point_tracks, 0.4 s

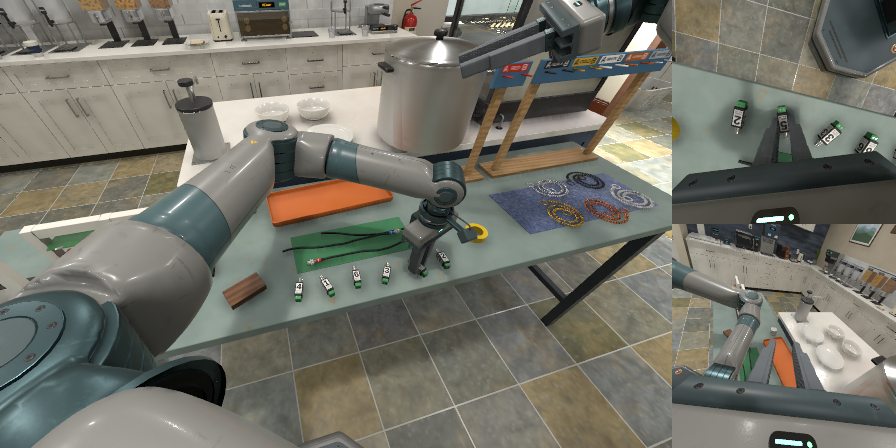R 236 -287 490, -87 14 48, 20 -77 60, 31. L 209 108 705, 0 71 71, -80 43 -43, 17. Camera 1385, 0 -71 -70
0: (549.5, 30.8, 0.432)
1: (467.6, 69.1, 0.474)
2: (465.2, 57.1, 0.505)
10: (426.8, 233.0, 0.621)
11: (411.0, 268.2, 0.698)
12: (420.5, 261.2, 0.713)

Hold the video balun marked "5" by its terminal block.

0: (549.3, 31.0, 0.433)
1: (467.6, 69.2, 0.475)
2: (465.2, 57.3, 0.506)
10: (429.7, 219.7, 0.597)
11: (415.4, 256.1, 0.677)
12: (420.8, 252.3, 0.686)
